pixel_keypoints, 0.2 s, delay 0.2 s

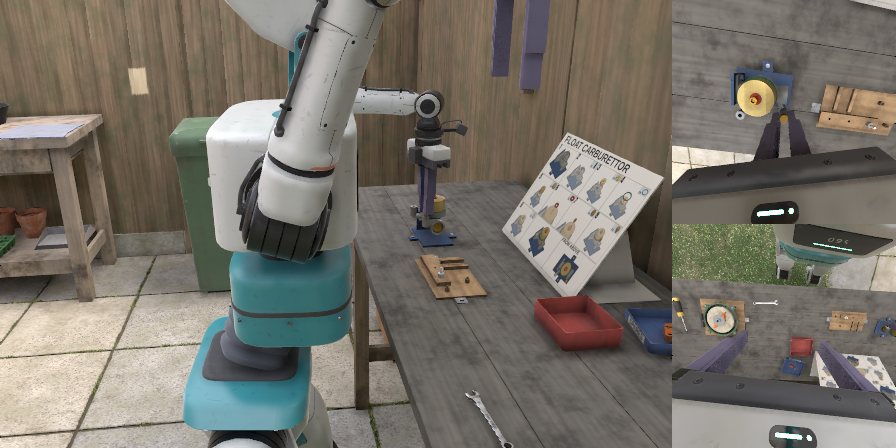R 243 -206 807, 2 94 35, -1 -35 94, 128. L 224 -39 1477, 2 94 35, 38 32 -87, 14. Base. Camera 1437, -2 -94 -35

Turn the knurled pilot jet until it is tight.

R683139500 L590406500590477504588473497 B500500500
